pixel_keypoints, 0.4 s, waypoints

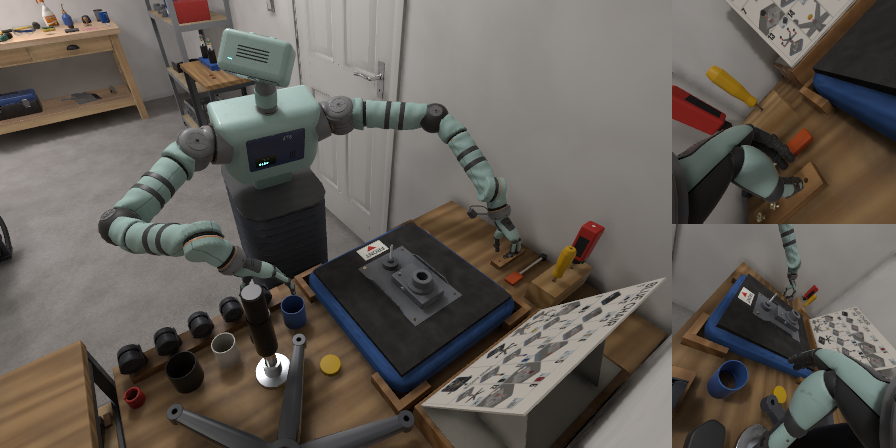R -165 157 834, 3 77 63, 100 -7 3, 81, tips 8 -16 101, 20 101 99, 3 104 102. L 514 86 1095, 3 77 64, -62 -49 62, 18, tips 13 -24 105, 20 -55 105, 6 -55 105. Base. Camera 839, -3 -77 -64

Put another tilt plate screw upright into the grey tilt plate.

R421543500408600500451595500t500500500i500500500m500501500 L681494523666535519675542524t500500499i500500500m500500500 B500500500
